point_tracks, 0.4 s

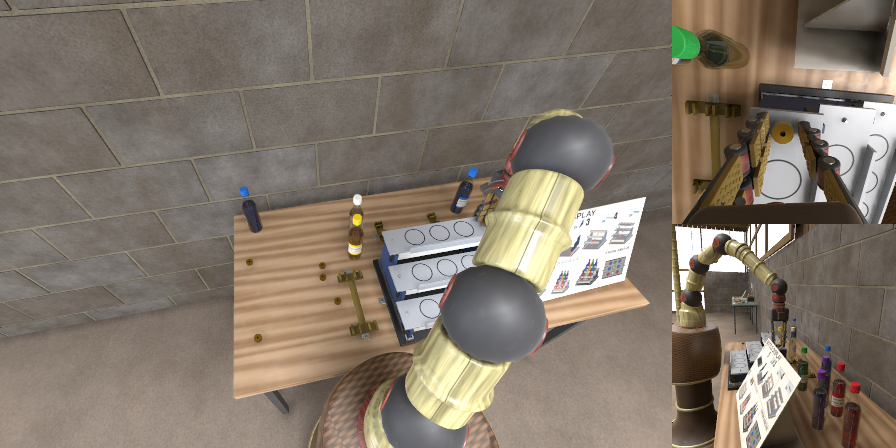R 490 -11 978, 1 63 77, 33 73 -60, 33. Base. Camera 1720, 0 -63 -77
0: (502.9, 193.2, 0.885)
1: (482.1, 213.8, 0.994)
2: (492.4, 225.7, 0.963)
base: (0.000, 0.000, 0.000)

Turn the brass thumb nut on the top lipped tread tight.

0: (502.7, 193.0, 0.887)
1: (478.5, 218.0, 0.984)
2: (495.8, 221.0, 0.975)
